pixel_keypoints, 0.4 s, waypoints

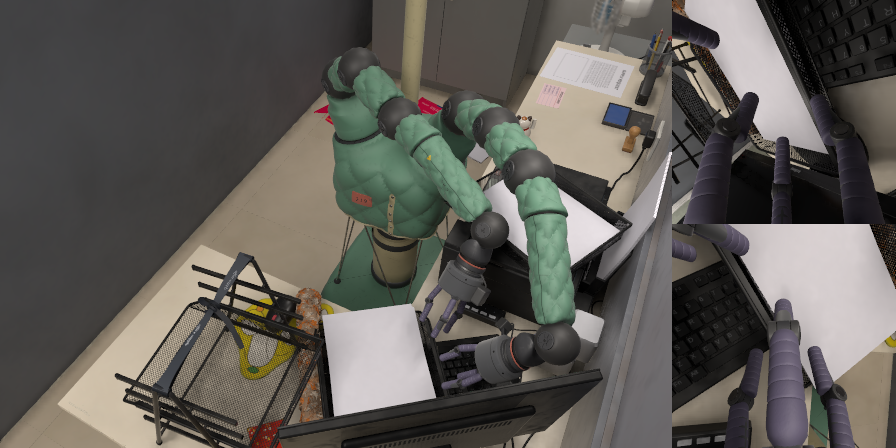R 218 222 1252, -40 86 31, -86 -25 -44, 54. L 239 305 1175, -62 39 68, 78 34 53, 53. Camera 1948, -4 -67 -75

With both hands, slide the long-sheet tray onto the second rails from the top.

R618604523 L652714531
